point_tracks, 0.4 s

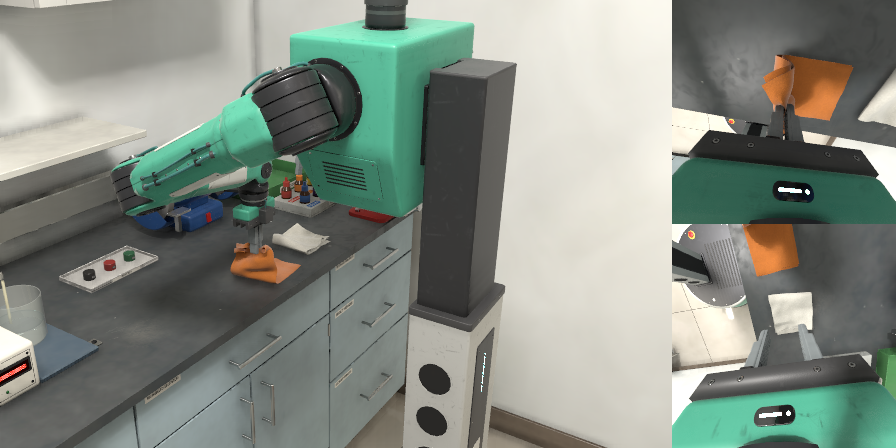R -78 -139 1899, -13 97 20, -85 -21 49, 42. L -197 58 1746, -1 92 40, 50 -34 80, 3. Base. Camera 832, 1 -92 -39
0: (311.7, 126.2, 1.876)
1: (315.7, 173.0, 1.884)
2: (296.5, 168.9, 1.915)
10: (253.0, 201.3, 1.698)
11: (257.8, 245.0, 1.755)
12: (252.2, 248.5, 1.737)
base: (0.000, 0.000, 0.000)

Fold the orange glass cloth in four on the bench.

0: (311.6, 126.2, 1.875)
1: (315.6, 173.1, 1.884)
2: (296.4, 168.9, 1.914)
10: (254.2, 200.2, 1.702)
11: (258.4, 244.0, 1.758)
12: (253.7, 247.0, 1.742)
